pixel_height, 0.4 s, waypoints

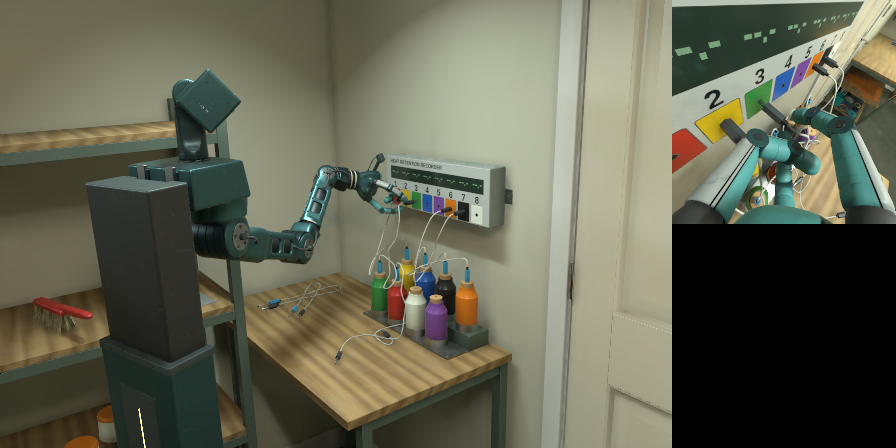R 182 371 1678, 84 42 -35, -48 27 -83, 30, tips 0 29 107, 17 10 153, -18 10 152. Base. Camera 755, -1 25 97, 100 5 0

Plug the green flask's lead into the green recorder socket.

R401201384500500500474t500500500i482490493m519489493 B500500499
